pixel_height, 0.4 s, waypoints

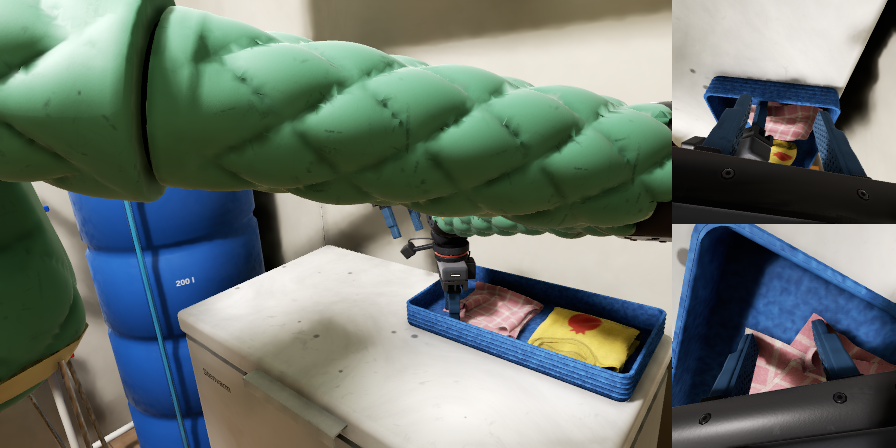R 193 486 845, 0 100 -1, 10 1 100, 53. L 131 357 1010, 25 91 -34, 81 1 59, 60. Base. Camera 504, -3 31 95, 100 10 0

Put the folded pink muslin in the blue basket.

R450311016500500500489 L406229146500500501500 B500499500
